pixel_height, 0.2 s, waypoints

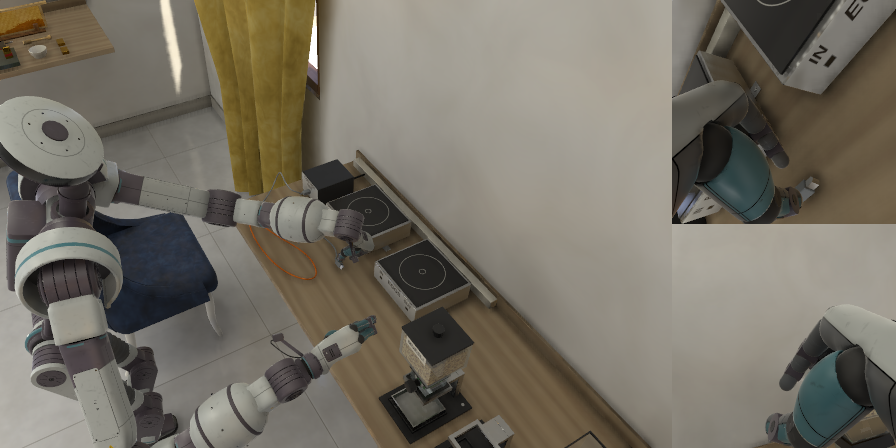R 77 1260 923, 53 38 76, 72 -67 -17, 16, tips 22 32 153, 23 83 155, 9 54 93. L 46 1498 1372, -45 87 21, -81 -30 -50, 13, tips 21 -34 153, 23 -81 155, 9 -55 93. Base. Camera 1561, 0 70 72, 100 0 0

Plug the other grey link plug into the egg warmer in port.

R362322301500500500499t500499500i500500499m500500499 L343260038500502499500t500500500i500500500m499500500 B500500500
